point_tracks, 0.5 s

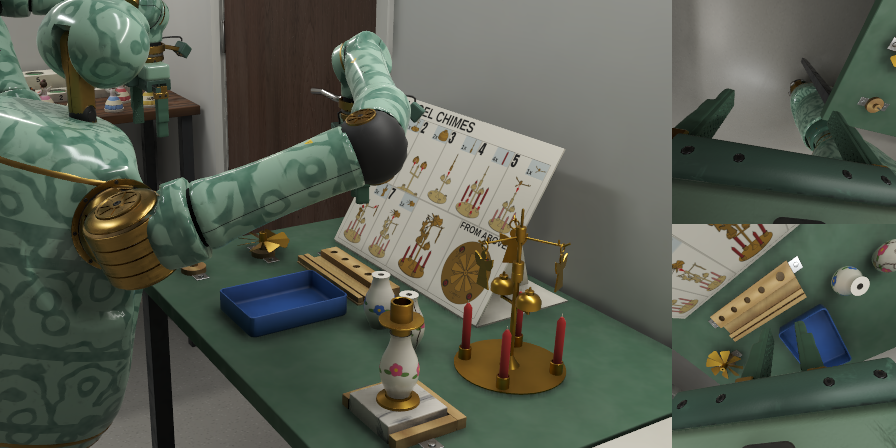R 38 -50 1466, -1 94 34, 19 33 -92, 26. L -355 -192 1756, -1 94 35, 54 30 -79, 110. Base. Camera 636, 1 -94 -35
0: (360.1, 117.7, 1.425)
1: (355.9, 187.1, 1.487)
2: (362.1, 195.9, 1.444)
10: (145.6, 59.8, 1.715)
11: (162.5, 130.1, 1.705)
12: (136.6, 115.5, 1.808)
base: (0.000, 0.000, 0.000)

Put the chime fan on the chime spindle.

0: (307.0, 126.3, 1.514)
1: (303.3, 191.4, 1.576)
2: (310.6, 199.8, 1.535)
10: (145.5, 59.8, 1.715)
11: (162.5, 130.1, 1.706)
12: (136.6, 115.6, 1.808)
